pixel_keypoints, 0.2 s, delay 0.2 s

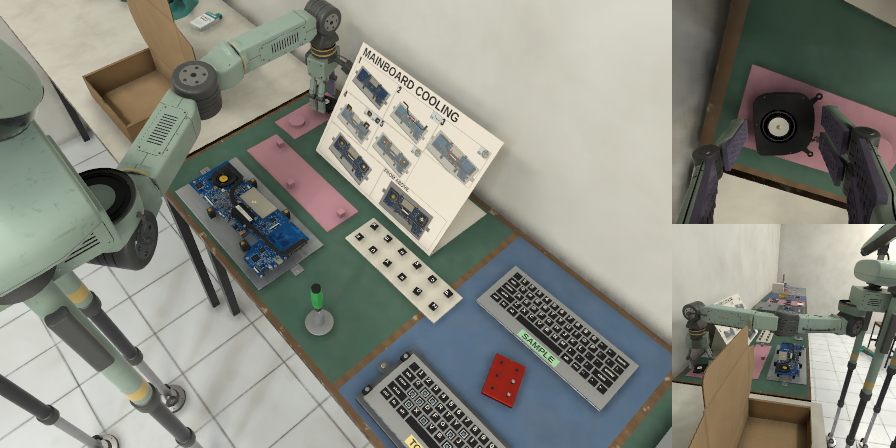R -30 -349 1411, 1 59 81, -49 71 -51, 67. Base. Camera 974, 0 -59 -81

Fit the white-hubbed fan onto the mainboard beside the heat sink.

R487258502495301499482323505 B500500500
